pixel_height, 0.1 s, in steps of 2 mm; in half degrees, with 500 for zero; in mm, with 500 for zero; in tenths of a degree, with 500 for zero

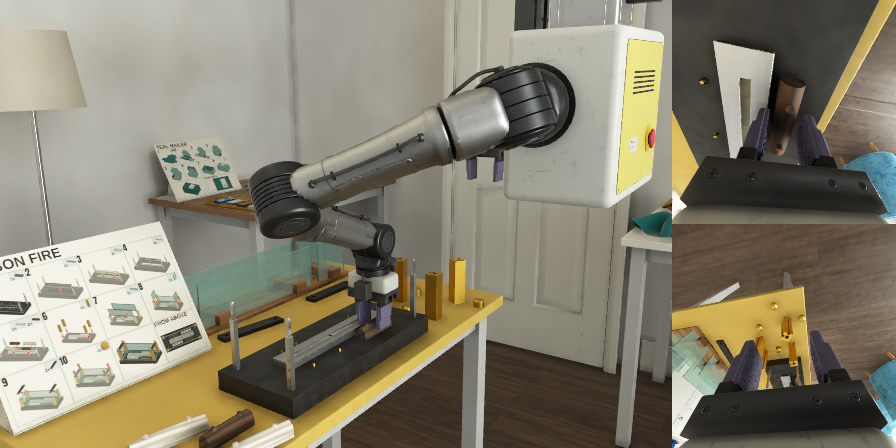R 375 260 1606, 0 100 0, 79 0 -61, 60. L 67 501 1246, 1 100 0, 80 0 -60, 36. Base. Camera 1369, -1 23 97, 100 3 0

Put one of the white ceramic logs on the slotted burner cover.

R484174555500500500500 L370307448500501500508 B500500500
